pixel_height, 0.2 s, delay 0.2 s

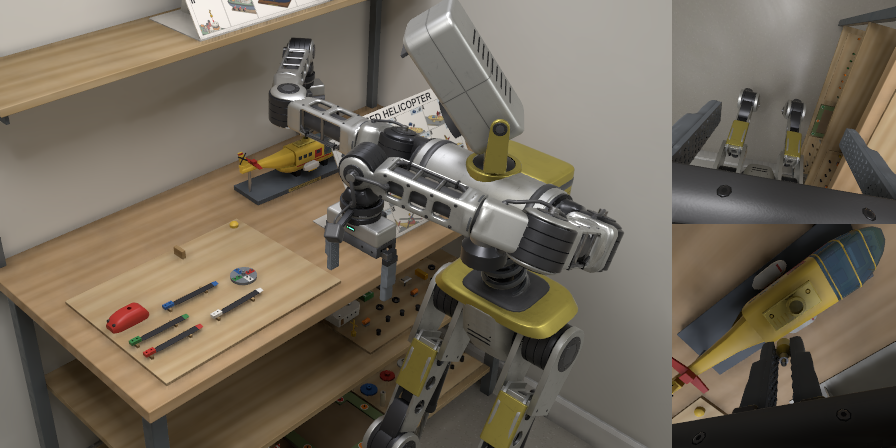R -70 1046 2098, 1 100 0, 94 0 33, 13. L 54 878 1215, 0 100 0, -71 0 70, 110. Base. Camera 1200, 1 54 84, 100 -2 0

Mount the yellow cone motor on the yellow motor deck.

R304127139500508501487 L358276322
